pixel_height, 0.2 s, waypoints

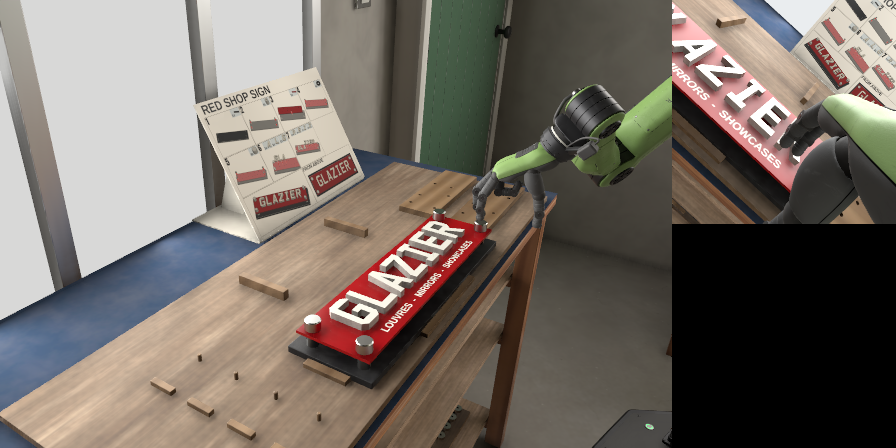R 309 455 931, 0 100 0, -93 0 36, 81, tips 15 -1 125, 24 95 125, 7 95 125, -10 40 65. Base. Camera 579, 0 45 89, 100 -1 0

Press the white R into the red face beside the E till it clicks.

done
